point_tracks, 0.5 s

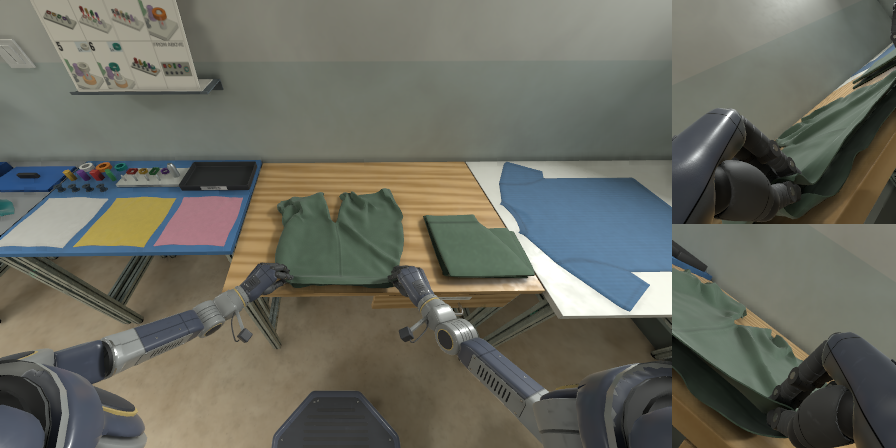R 176 168 742, -26 9 96, -26 -97 2, 0, tips 15 40 125, 22 49 125, 6 49 126, -12 47 122, -28 49 110. L -151 168 744, 51 9 86, -50 84 20, 0, tips 15 -41 125, 22 -53 126, 3 -50 125, -12 -47 122, -28 -48 110. Base. Head 0 49. Camera 827, 0 -66 -75
0: (414.2, 283.0, 0.626)
1: (392.7, 280.2, 0.741)
2: (391.0, 273.9, 0.742)
3: (0.015, 0.040, 0.125)
4: (0.022, 0.049, 0.125)
5: (0.006, 0.049, 0.126)
6: (-0.012, 0.047, 0.122)
7: (-0.028, 0.049, 0.110)
10: (255.7, 281.5, 0.642)
11: (284.9, 279.6, 0.746)
12: (287.8, 274.4, 0.742)
13: (0.015, -0.041, 0.125)
14: (0.022, -0.053, 0.126)
15: (0.003, -0.050, 0.125)
16: (-0.012, -0.047, 0.122)
17: (-0.028, -0.048, 0.110)
base: (0.000, 0.000, 0.000)
head: (0.002, 0.852)

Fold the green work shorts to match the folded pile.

0: (415.1, 283.7, 0.628)
1: (393.8, 281.2, 0.744)
2: (392.0, 274.8, 0.744)
3: (0.018, 0.062, 0.114)
4: (0.020, 0.040, 0.120)
5: (0.005, 0.046, 0.122)
6: (-0.013, 0.054, 0.123)
7: (-0.029, 0.055, 0.111)
10: (255.9, 282.2, 0.641)
11: (284.9, 280.1, 0.746)
12: (287.8, 274.9, 0.742)
13: (0.018, -0.064, 0.113)
14: (0.020, -0.040, 0.120)
15: (0.004, -0.048, 0.122)
16: (-0.013, -0.053, 0.122)
17: (-0.028, -0.053, 0.110)
head: (0.001, 0.852)
